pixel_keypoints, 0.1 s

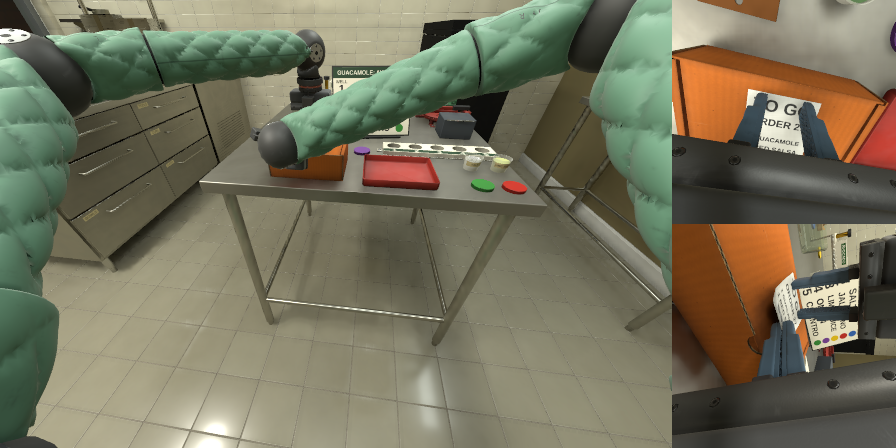R -83 -220 664, 12 -32 94, 5 -94 -33, 0. L -70 -279 742, 1 75 66, 99 8 -10, 36. Base. Camera 346, 0 -78 -63

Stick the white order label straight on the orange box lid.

R457381499469388501469372497 L474302503487367502467366504 B500500500
